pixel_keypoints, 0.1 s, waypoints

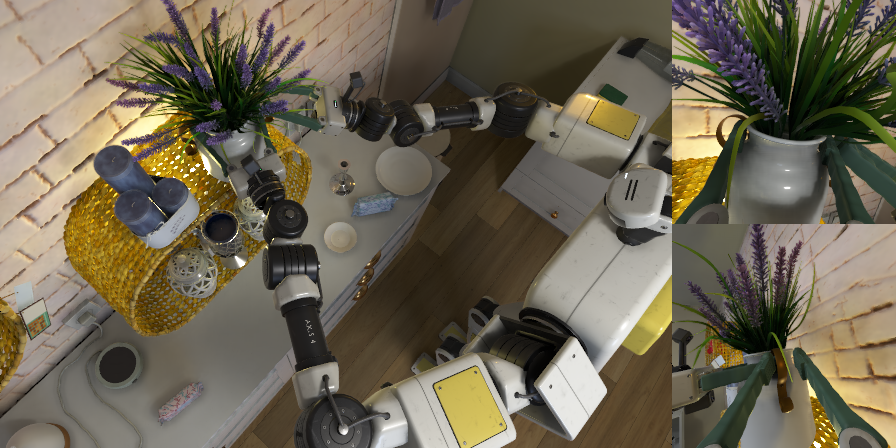R -135 -250 954, -88 -7 -47, -13 -92 38, 29. L -214 -206 934, -49 -84 25, 87 -44 23, 111. Camera 2285, 4 -39 -92

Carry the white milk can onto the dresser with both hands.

R485328500432318506431305494 L418415501416325499364359504
